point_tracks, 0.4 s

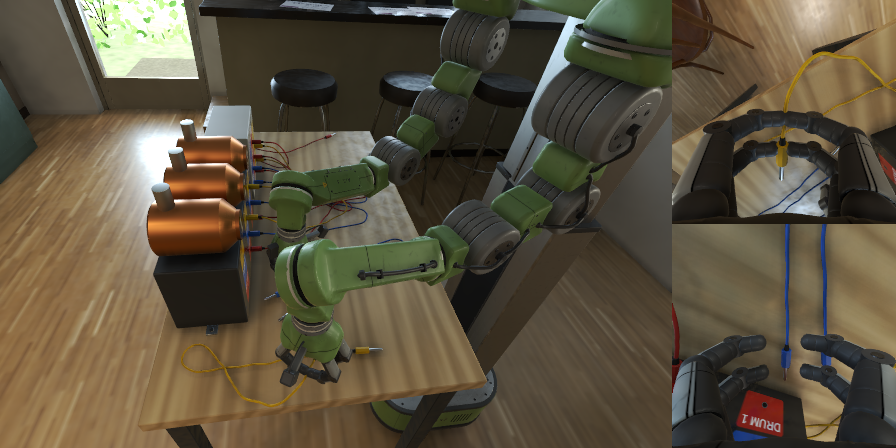R -107 133 808, -9 76 64, 57 57 -59, 33, tips 18 -25 131, 18 25 130, -18 25 130, -18 -25 130. L -41 246 596, -5 73 68, -93 -28 24, 0, tips 18 6 130, 18 -5 130, -18 -13 128, -18 10 128. Base. Camera 672, 6 -75 -66
0: (290.2, 242.6, 0.731)
1: (284.2, 271.9, 0.824)
2: (295.4, 286.9, 0.792)
3: (0.018, -0.025, 0.131)
4: (0.018, 0.025, 0.130)
5: (-0.018, 0.025, 0.130)
6: (-0.018, -0.025, 0.130)
10: (311.5, 328.0, 0.514)
11: (306.4, 361.5, 0.598)
12: (316.8, 365.9, 0.593)
13: (0.018, 0.006, 0.130)
14: (0.018, -0.005, 0.130)
15: (-0.018, -0.013, 0.128)
16: (-0.018, 0.010, 0.128)
base: (0.000, 0.000, 0.000)

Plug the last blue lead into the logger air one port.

0: (291.1, 245.0, 0.736)
1: (286.2, 274.8, 0.827)
2: (295.0, 287.6, 0.800)
3: (0.018, -0.020, 0.130)
4: (0.018, 0.020, 0.130)
5: (-0.018, 0.020, 0.130)
6: (-0.018, -0.020, 0.130)
10: (311.5, 327.9, 0.514)
11: (306.3, 361.4, 0.598)
12: (316.8, 365.8, 0.593)
13: (0.018, -0.013, 0.113)
14: (0.018, 0.025, 0.103)
15: (-0.018, 0.016, 0.107)
16: (-0.018, -0.019, 0.105)
